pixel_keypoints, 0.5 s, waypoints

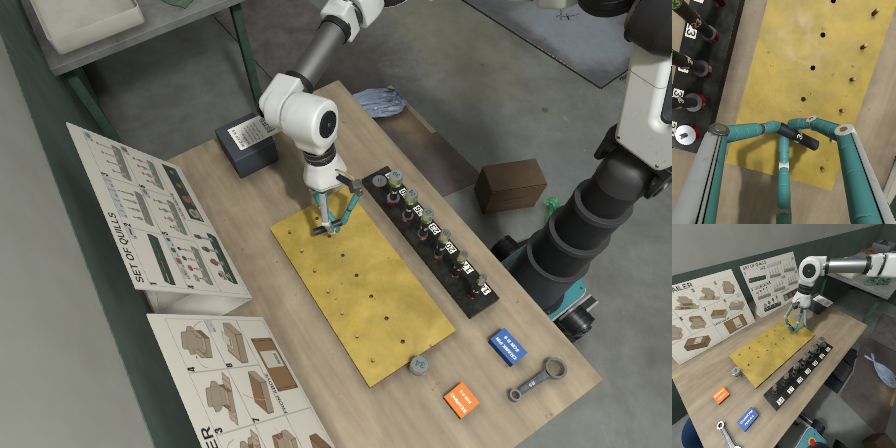R 4 -3 1015, 16 60 78, -94 33 -6, 12, tips 0 -11 198, 12 6 199, -12 7 199. Base. Camera 946, -4 -49 -87

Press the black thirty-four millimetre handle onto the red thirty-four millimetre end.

R495372580527440496520444511t500507497i483494493m516494494 B500500500
